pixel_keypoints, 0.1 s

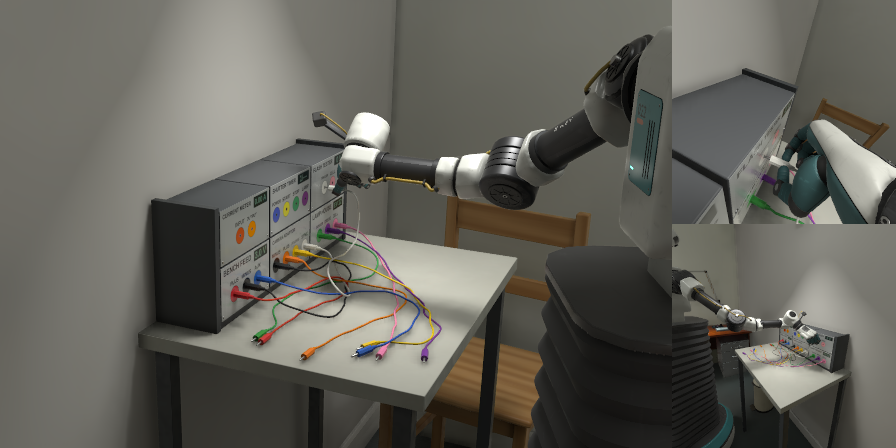R 4 -66 1797, -39 77 51, 32 -41 86, 0, tips 17 36 106, 18 57 108, 7 45 63, -10 43 56, -22 42 51. Base. Camera 621, 2 -95 -30

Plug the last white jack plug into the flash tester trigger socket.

R523383499499455499502449499t502513493i503487491m500500500r500500501l500500500 B500500500
